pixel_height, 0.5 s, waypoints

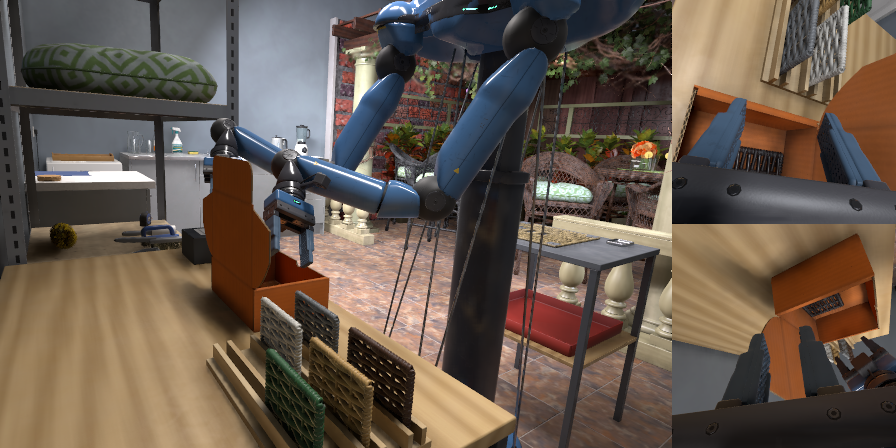R -268 166 999, 14 75 -64, 98 0 21, 30. L -75 216 752, 12 68 -72, -75 -42 -51, 68. Base. Camera 346, 1 20 98, 100 -5 0

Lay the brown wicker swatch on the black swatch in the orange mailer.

R221202180500500500500 L344276148510500484500
